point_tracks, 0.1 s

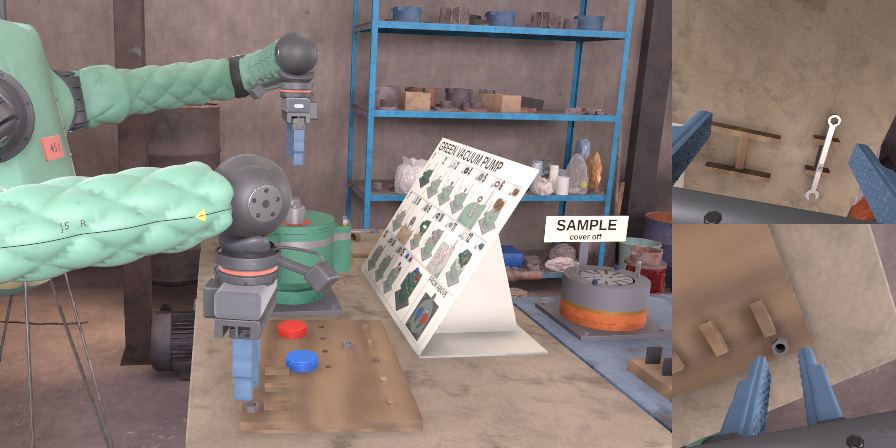R -98 174 768, -4 97 22, -7 22 -97, 24. L -86 -141 1448, -3 97 22, -17 -22 96, 110. Camera 389, 3 -98 -22
0: (247.7, 276.5, 0.741)
1: (250.2, 372.1, 0.789)
2: (242.3, 389.5, 0.746)
10: (294.8, 96.8, 1.422)
11: (290.3, 151.3, 1.511)
12: (297.5, 159.4, 1.386)

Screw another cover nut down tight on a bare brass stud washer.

0: (248.0, 278.5, 0.742)
1: (250.5, 373.8, 0.790)
2: (242.7, 391.3, 0.747)
10: (294.9, 96.8, 1.422)
11: (290.4, 151.4, 1.511)
12: (297.6, 159.5, 1.386)
